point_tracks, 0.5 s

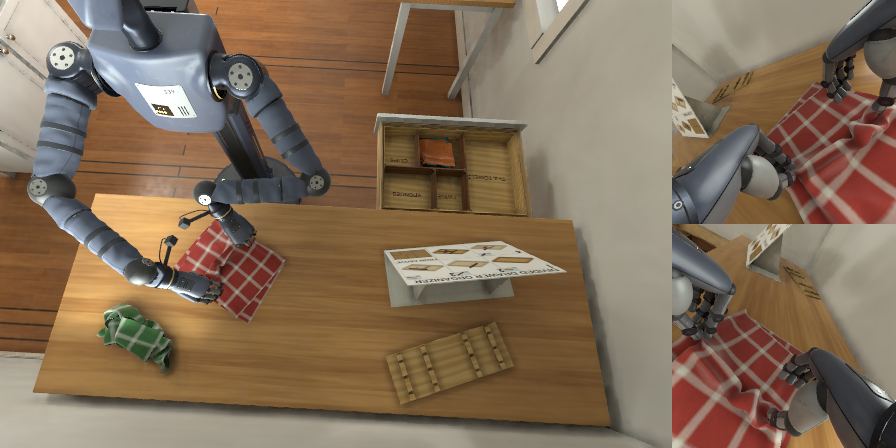R -400 187 990, 7 18 98, 91 40 -14, 43, tips 15 17 124, 21 76 125, 4 76 125, -12 77 122, -27 79 109. L -313 62 1028, -3 35 94, -68 -69 23, 0, tips 15 -36 124, 22 -48 125, 4 -47 125, -13 -47 122, -28 -49 109. Base. Camera 1202, 1 -30 -95
0: (191.0, 281.5, 0.872)
1: (202.5, 277.0, 0.995)
2: (219.3, 285.3, 0.986)
3: (0.015, 0.017, 0.124)
4: (0.021, 0.076, 0.125)
5: (0.004, 0.076, 0.125)
6: (-0.012, 0.077, 0.122)
7: (-0.027, 0.079, 0.109)
10: (231.3, 230.0, 0.915)
11: (239.7, 239.6, 1.030)
12: (243.3, 243.8, 1.026)
13: (0.015, -0.036, 0.124)
14: (0.022, -0.048, 0.125)
15: (0.004, -0.047, 0.125)
16: (-0.013, -0.047, 0.122)
17: (-0.028, -0.049, 0.109)
base: (0.000, 0.000, 0.000)

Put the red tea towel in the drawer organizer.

0: (184.9, 285.5, 0.865)
1: (195.8, 283.5, 0.985)
2: (212.0, 293.3, 0.975)
5: (0.004, 0.077, 0.126)
6: (-0.012, 0.078, 0.122)
10: (231.3, 230.0, 0.915)
11: (239.6, 239.5, 1.030)
12: (243.4, 243.9, 1.025)
13: (0.016, -0.052, 0.118)
14: (0.020, -0.038, 0.122)
15: (0.004, -0.044, 0.123)
